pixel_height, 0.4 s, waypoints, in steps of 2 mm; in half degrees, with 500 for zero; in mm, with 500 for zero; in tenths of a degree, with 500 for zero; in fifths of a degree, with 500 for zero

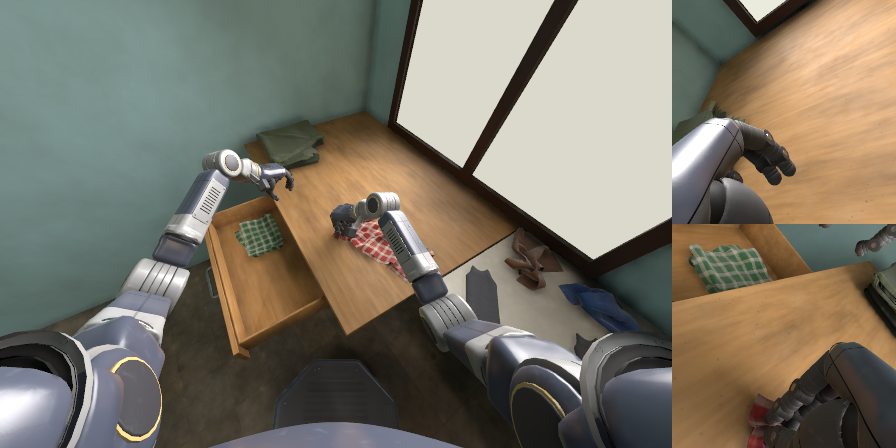R 16 632 460, -3 100 2, -80 -4 60, 0, tips 16 37 124, 21 49 125, 3 46 124, -13 47 121, -27 49 110. L -181 535 556, 8 99 11, -61 14 -78, 41, tips 15 -19 124, 24 -75 125, 6 -76 125, -10 -40 66, -22 -39 60. Base. Head 0 52. Camera 1407, 0 79 62, 100 0 0

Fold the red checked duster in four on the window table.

R340231388500500500500t504539480i498478489m502492495r500500500l500501500 L282191436500500500499t500500500i500500500m500499499r500500500l500500500 B500500500
